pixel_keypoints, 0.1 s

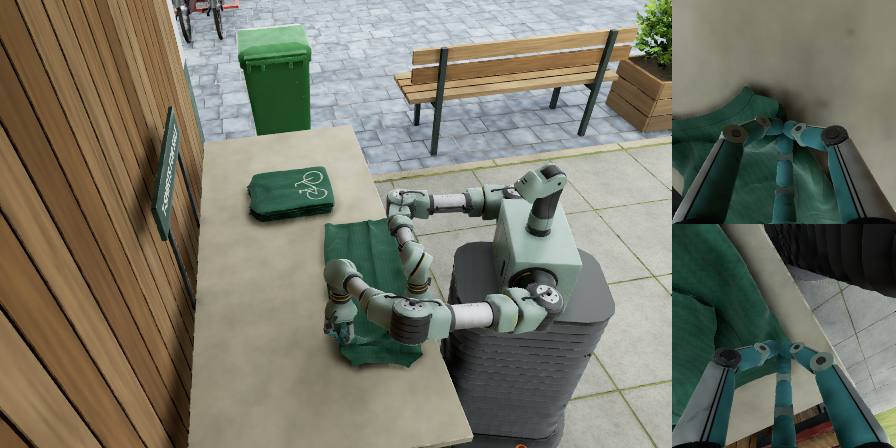R 254 318 1531, 11 87 49, 55 36 -76, 4, tips 0 -16 146, 6 0 148, -7 3 148. L 17 346 1514, 2 88 47, -99 9 -13, 0, tips 0 7 144, 9 -4 144, -7 -2 143. Base. Camera 2117, -4 -76 -65

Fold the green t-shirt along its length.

R580602500580649495583653499t500505500i497501500m504498499 L504618500498669496511665498t500480486i472515477m525512479 B500500500
